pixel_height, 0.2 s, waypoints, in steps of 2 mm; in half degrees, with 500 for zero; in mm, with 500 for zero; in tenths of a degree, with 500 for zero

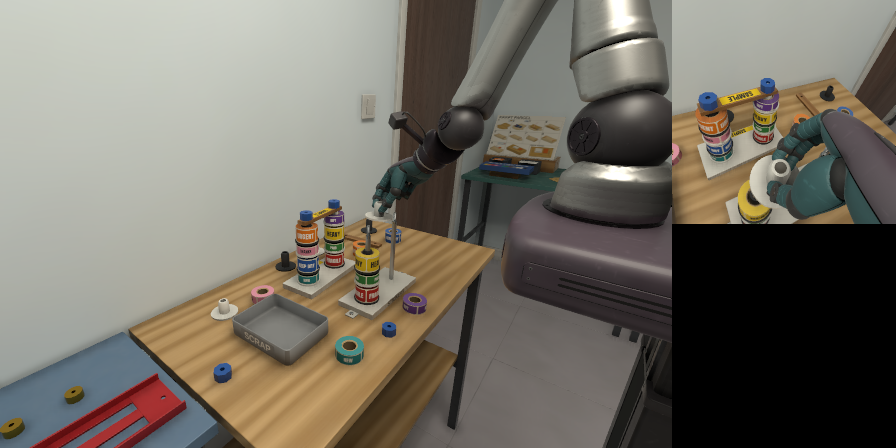R 100 231 728, -46 89 -5, -10 0 99, 17, tips 15 32 124, 23 64 125, 6 64 126, -10 43 56, -22 42 51. Base. Camera 1283, 0 35 94, 100 0 0

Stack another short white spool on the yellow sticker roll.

R370207524500499500485t501513496i499494498m500493498r500500500l501500500 B500500500
